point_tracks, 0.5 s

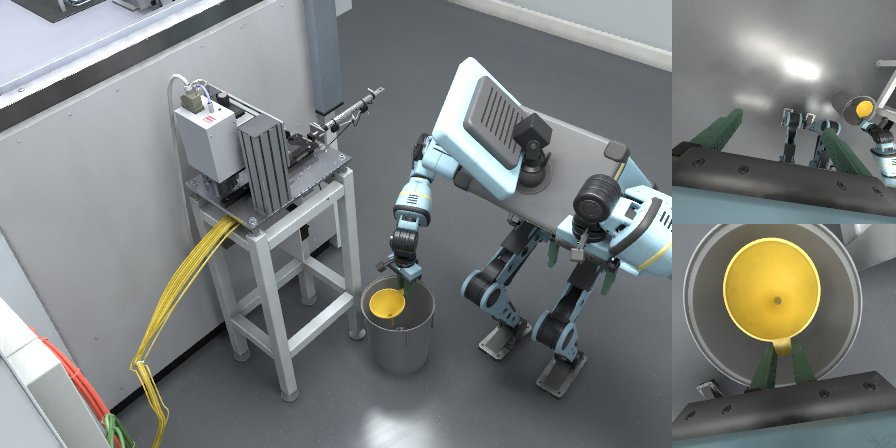R 220 211 2236, 4 77 63, -60 -49 64, 21. L 502 104 1429, 8 73 68, -72 -43 54, 110. Camera 1986, -8 -73 -68
0: (403.8, 260.8, 2.160)
1: (407.2, 291.7, 2.223)
2: (398.8, 284.7, 2.250)
10: (587.8, 231.5, 1.347)
11: (549.8, 258.8, 1.464)
12: (607.1, 288.4, 1.394)

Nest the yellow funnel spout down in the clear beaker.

0: (411.9, 281.5, 2.223)
1: (414.0, 310.4, 2.288)
2: (408.3, 304.4, 2.310)
